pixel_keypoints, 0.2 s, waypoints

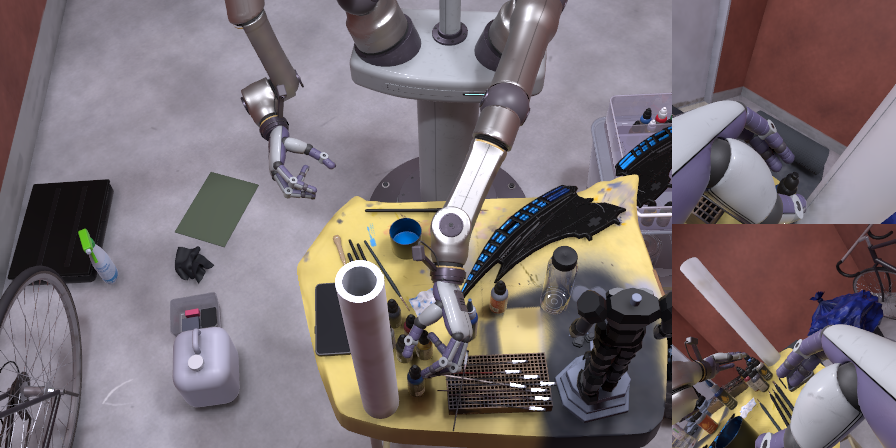R -35 -98 1651, 87 48 -13, -48 73 -49, 65, tips 17 11 137, 26 92 138, 5 92 138, -11 31 88. L 150 247 1409, -58 79 20, -63 -59 51, 36, tips 17 -25 137, 25 -78 138, 5 -78 138, -11 -31 88. Camera 1423, -11 -56 -82

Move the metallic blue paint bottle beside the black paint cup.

R434390500493407501472452499t500500500i500500500m500500500r500501500 L621633507571694504589722506t500500500i500500500m500501500r500500500
